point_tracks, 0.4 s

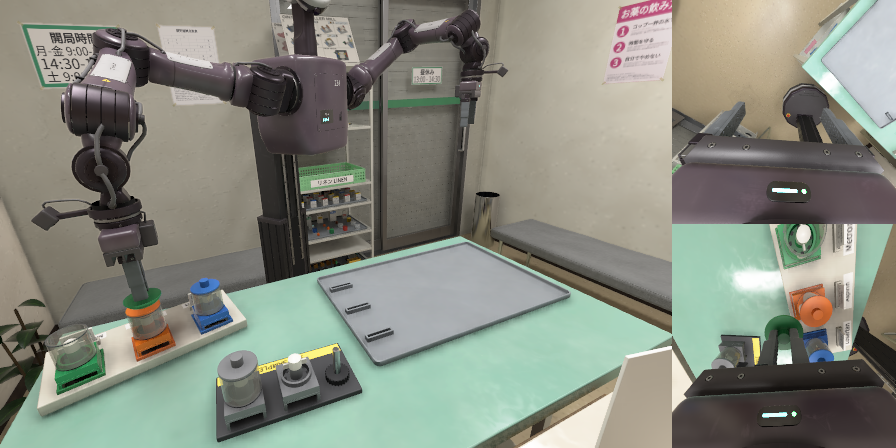R -332 111 546, 5 94 35, -46 -28 84, 17. L 435 -338 1063, 5 94 35, -52 32 -79, 110. Base. Camera 452, -5 -94 -35
0: (119.1, 222.0, 0.505)
1: (138.6, 293.5, 0.531)
2: (139.6, 283.7, 0.561)
10: (470.3, 80.9, 1.021)
11: (462.7, 122.1, 1.012)
12: (470.3, 119.2, 1.115)
base: (0.000, 0.000, 0.000)

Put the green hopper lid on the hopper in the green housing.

0: (50.3, 232.8, 0.493)
1: (73.9, 304.2, 0.522)
2: (77.6, 295.8, 0.547)
10: (470.5, 80.9, 1.021)
11: (462.8, 122.1, 1.012)
12: (470.4, 119.3, 1.115)
